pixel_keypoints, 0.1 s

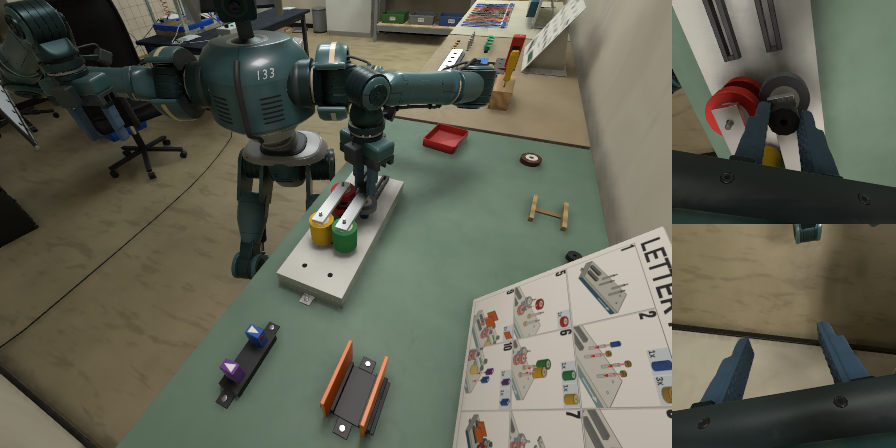R -501 -197 662, 5 71 70, 99 3 -10, 62. L 64 -86 668, 5 71 70, 63 52 -57, 27. Base. Camera 542, -5 -71 -70

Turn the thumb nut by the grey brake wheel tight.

R236279500 L529367503537451495519433507 B500500500
